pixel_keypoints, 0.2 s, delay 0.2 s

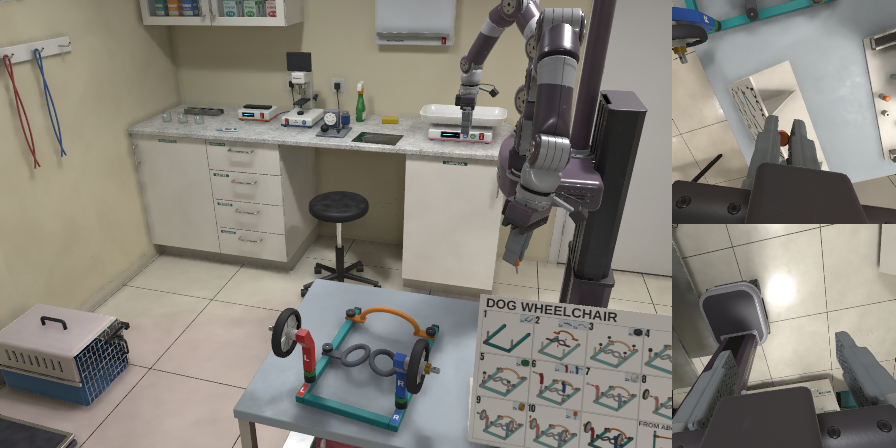R 476 -354 1965, 3 90 44, 30 -43 85, 94. L 361 64 1096, -13 87 48, 72 -25 65, 13. Base. Camera 898, -2 -90 -44

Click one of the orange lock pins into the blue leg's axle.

R631305500 L666518467639592462638598465 B500500500
